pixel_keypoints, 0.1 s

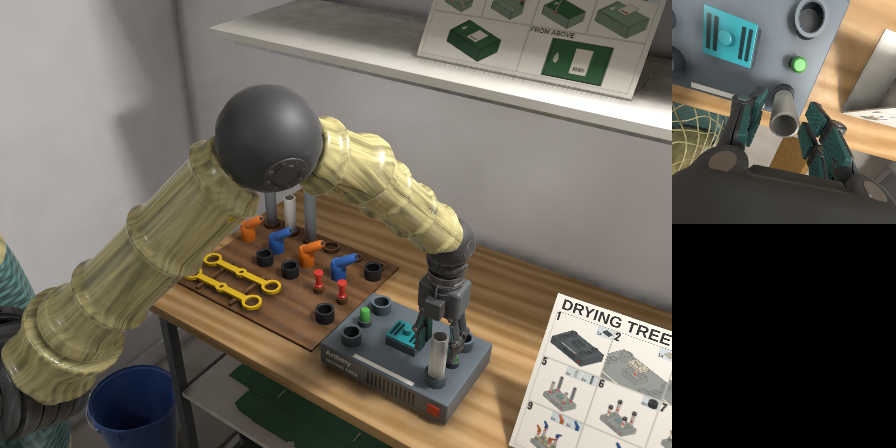R 195 223 1189, 2 84 54, 83 29 -48, 52. Camera 988, 0 -84 -54

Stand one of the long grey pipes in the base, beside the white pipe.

R606598498585661498619683498
